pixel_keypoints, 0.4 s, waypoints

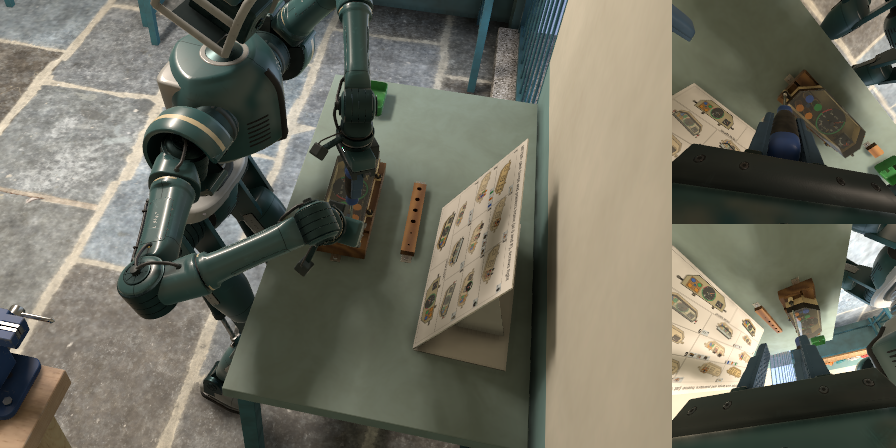R 14 8 1357, 22 5 97, -93 -29 22, 42. L 35 -78 1461, -3 68 74, -31 -71 64, 29. Base. Camera 1256, 3 -68 -74

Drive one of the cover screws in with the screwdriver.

R492501500521512500491498500 L519385507515445501517455513 B500500500
